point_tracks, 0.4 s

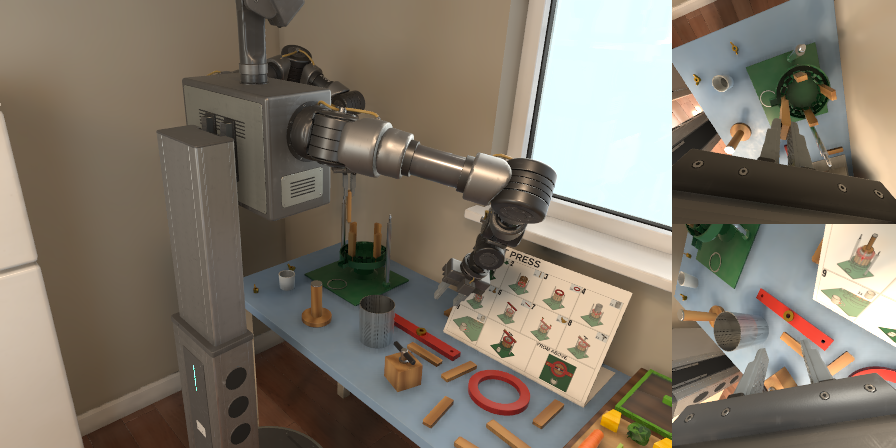R 297 195 1385, -34 64 69, 93 35 13, 46. L 43 -106 1719, 0 92 38, 99 -7 16, 11. Base. Camera 1667, 1 -92 -40
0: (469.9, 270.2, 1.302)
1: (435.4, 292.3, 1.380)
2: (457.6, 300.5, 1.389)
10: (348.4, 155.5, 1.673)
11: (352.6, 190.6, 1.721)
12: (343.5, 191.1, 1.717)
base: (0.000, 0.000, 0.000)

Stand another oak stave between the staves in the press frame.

0: (461.1, 304.2, 1.238)
1: (432.8, 333.2, 1.312)
2: (458.9, 344.6, 1.296)
10: (348.4, 160.7, 1.683)
11: (350.7, 195.4, 1.732)
12: (344.8, 195.7, 1.729)
